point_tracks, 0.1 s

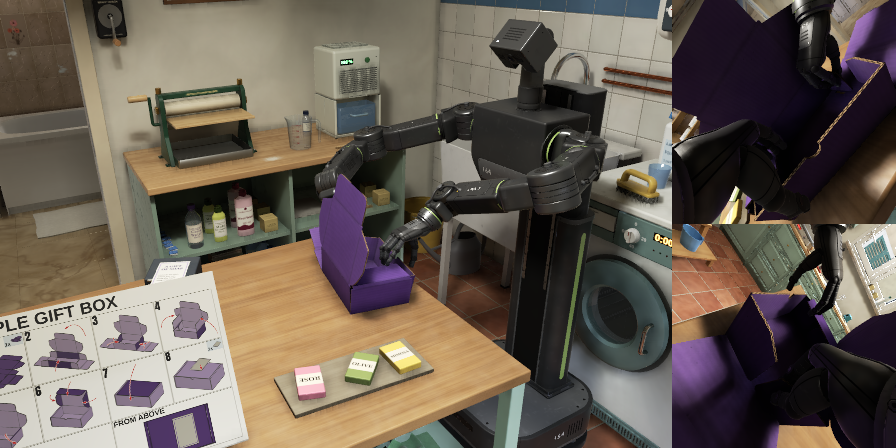R 11 84 1592, -19 94 29, 49 34 -80, 0, tips 13 32 104, 18 41 105, 3 42 104, -10 40 102, -22 40 92. L 154 94 1472, -18 97 18, 95 12 29, 62, tips 13 -2 104, 17 -76 105, 3 -78 105, -10 -76 103, -24 -77 91. Base. Camera 765, -3 -91 -41
0: (347.7, 212.0, 1.558)
1: (337.3, 252.7, 1.600)
2: (341.0, 255.6, 1.584)
3: (0.013, 0.032, 0.104)
4: (0.018, 0.041, 0.105)
5: (0.003, 0.042, 0.104)
6: (-0.010, 0.040, 0.102)
7: (-0.022, 0.040, 0.092)
10: (406.6, 214.0, 1.451)
11: (411.9, 262.4, 1.484)
12: (381.8, 259.0, 1.460)
13: (0.013, -0.002, 0.104)
14: (0.017, -0.076, 0.105)
15: (0.003, -0.078, 0.105)
16: (-0.010, -0.076, 0.103)
17: (-0.024, -0.077, 0.091)
base: (0.000, 0.000, 0.000)

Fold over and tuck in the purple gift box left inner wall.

0: (347.5, 213.1, 1.559)
1: (337.1, 253.8, 1.601)
2: (340.8, 256.6, 1.585)
3: (0.017, 0.067, 0.082)
4: (0.014, 0.012, 0.086)
5: (0.003, 0.039, 0.103)
6: (-0.010, 0.039, 0.101)
7: (-0.022, 0.039, 0.092)
10: (406.5, 214.2, 1.450)
11: (411.9, 262.4, 1.485)
12: (381.9, 259.3, 1.461)
13: (0.013, -0.002, 0.105)
15: (0.003, -0.076, 0.105)
16: (-0.010, -0.076, 0.102)
17: (-0.023, -0.077, 0.091)
